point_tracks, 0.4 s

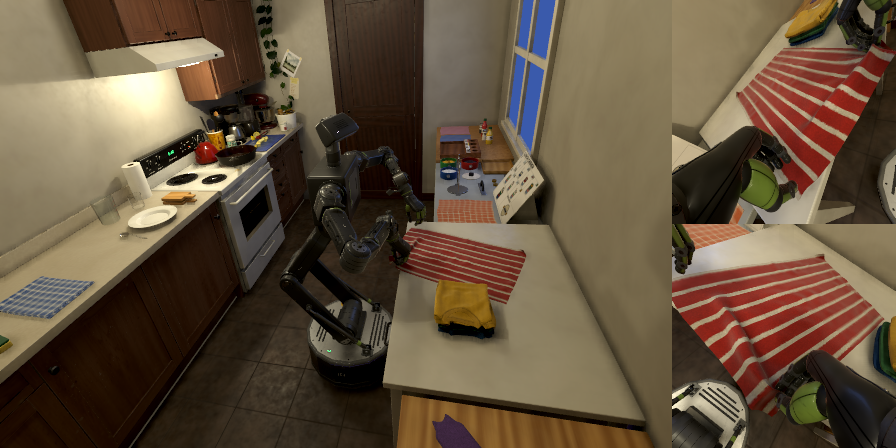R 267 151 1579, -19 71 68, 97 24 2, 0, tips 16 45 122, 21 58 126, 4 54 123, -12 52 121, -28 53 109. L 394 -12 1809, 7 86 51, -65 -35 68, 24, tips 15 -27 124, 21 -67 125, 4 -66 125, -12 -67 122, -28 -68 109. Base. Camera 1795, -11 -86 -49
0: (403.9, 238.7, 1.497)
1: (393.1, 256.6, 1.579)
2: (397.5, 257.7, 1.579)
3: (0.016, 0.045, 0.122)
4: (0.021, 0.058, 0.126)
5: (0.004, 0.054, 0.123)
6: (-0.012, 0.052, 0.121)
7: (-0.028, 0.053, 0.109)
10: (413.5, 199.5, 1.748)
11: (409.2, 219.2, 1.824)
12: (416.1, 222.1, 1.794)
13: (0.015, -0.027, 0.124)
14: (0.021, -0.067, 0.125)
15: (0.004, -0.066, 0.125)
16: (-0.012, -0.067, 0.122)
17: (-0.028, -0.068, 0.109)
base: (0.000, 0.000, 0.000)

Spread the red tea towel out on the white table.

3: (0.017, 0.057, 0.116)
4: (0.020, 0.046, 0.121)
5: (0.004, 0.052, 0.123)
10: (415.6, 200.3, 1.743)
11: (410.6, 220.1, 1.820)
12: (419.9, 223.0, 1.787)
13: (0.015, -0.022, 0.124)
14: (0.021, -0.072, 0.125)
15: (0.004, -0.072, 0.125)
16: (-0.012, -0.073, 0.122)
17: (-0.028, -0.074, 0.109)
